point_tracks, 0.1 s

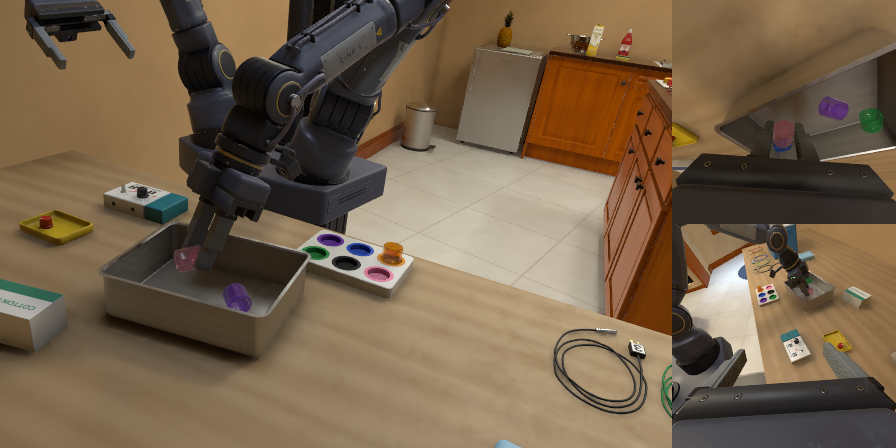R -401 -283 860, 61 77 -16, -63 36 -68, 110. L -176 38 656, -42 90 13, 63 39 -68, 29. Camera 1202, 11 -90 -42
0: (56.7, 2.9, 0.879)
1: (129.8, 48.5, 0.904)
2: (55.4, 59.2, 0.815)
10: (234.2, 166.7, 0.640)
11: (205.7, 261.1, 0.639)
12: (188.6, 244.6, 0.672)

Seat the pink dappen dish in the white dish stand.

0: (57.0, 2.8, 0.879)
1: (130.1, 48.5, 0.905)
2: (55.7, 59.0, 0.816)
10: (253.5, 137.2, 0.641)
11: (230.3, 232.5, 0.636)
12: (216.8, 222.7, 0.669)
